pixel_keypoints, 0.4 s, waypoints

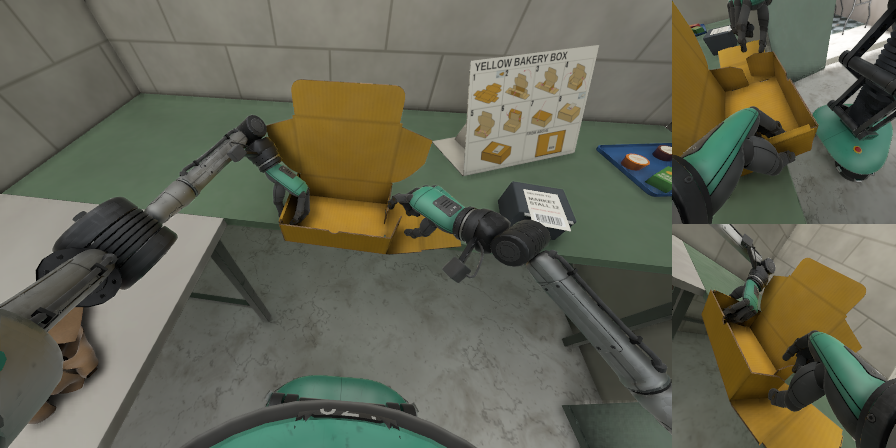R 141 -12 531, -30 22 93, -53 -85 3, 33, tips 15 14 124, 15 80 125, 6 43 74, -10 40 66, -21 39 59. L -114 -8 609, -11 89 44, -99 -15 6, 3, tips 16 -34 125, 22 -52 124, 5 -53 124, -13 -53 122, -26 -53 109. Base. Head 4 46. Camera 505, -1 -62 -79

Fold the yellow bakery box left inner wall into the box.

R583461566552495553539466540t500500500i500499501m500500500r500500500l500500500 L457431523452499517457500518t505455473i497519490m500509495r501505498l500502499 B500500500 E499500
